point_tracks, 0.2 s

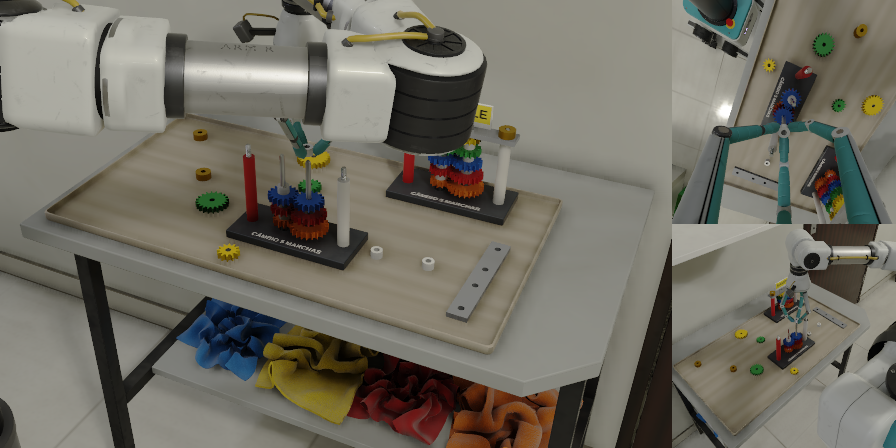R -40 -109 1190, 0 83 55, 54 -47 70, 13, tips 0 -13 198, 12 6 199, -10 6 199. Base. Camera 739, 0 -83 -55
0: (305.1, 66.9, 1.123)
1: (300.0, 150.8, 1.178)
2: (313.1, 141.5, 1.201)
3: (0.000, -0.013, 0.198)
4: (0.012, 0.006, 0.199)
5: (-0.010, 0.006, 0.199)
base: (0.000, 0.000, 0.000)

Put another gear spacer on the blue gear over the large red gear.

0: (305.4, 68.7, 1.124)
1: (302.7, 150.6, 1.184)
2: (310.8, 144.7, 1.198)
3: (0.000, -0.004, 0.196)
4: (0.000, -0.001, 0.194)
5: (0.002, -0.001, 0.194)
